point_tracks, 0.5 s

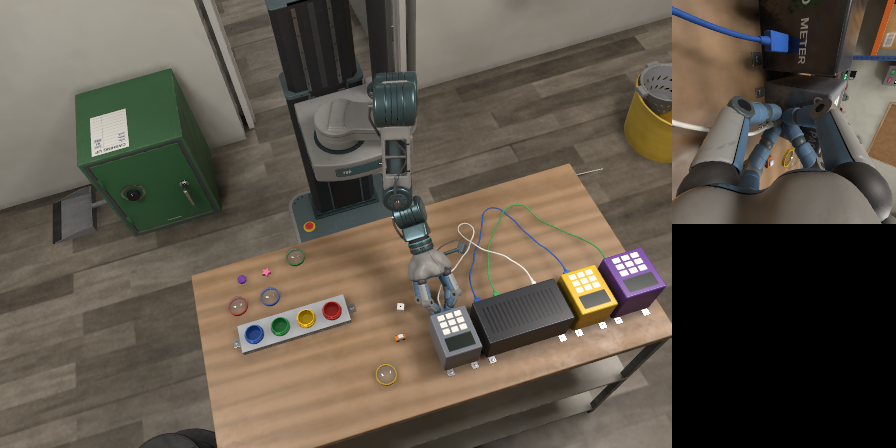R 267 217 1432, 33 94 4, -62 25 -75, 10, tips 0 -18 156, 11 0 153, 0 11 153, -19 0 156. Base. Camera 2186, -12 -52 -84
0: (427.0, 265.0, 1.427)
1: (445.5, 308.3, 1.443)
2: (439.8, 312.6, 1.421)
3: (0.000, -0.018, 0.156)
4: (0.011, 0.000, 0.153)
5: (0.000, 0.011, 0.153)
6: (-0.019, 0.000, 0.156)
base: (0.000, 0.000, 0.000)

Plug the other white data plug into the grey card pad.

0: (423.3, 257.3, 1.483)
1: (442.3, 301.2, 1.466)
2: (435.1, 302.9, 1.443)
3: (0.000, -0.018, 0.155)
4: (0.014, 0.000, 0.153)
5: (0.000, 0.014, 0.153)
6: (-0.019, 0.000, 0.155)
